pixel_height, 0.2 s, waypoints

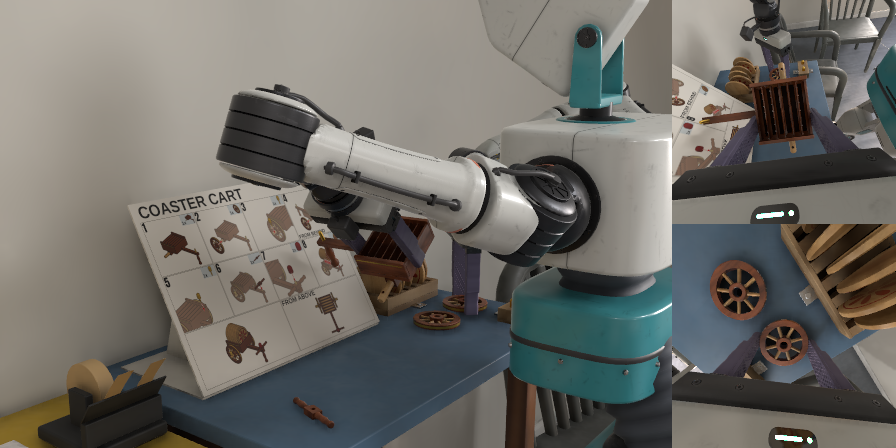R 241 475 1510, 0 100 0, -10 0 99, 83. L 81 316 1253, 43 65 63, 83 0 -56, 88. Camera 492, 0 21 98, 100 1 0

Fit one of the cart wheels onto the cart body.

R463286046499500502488 L388252176500499500487
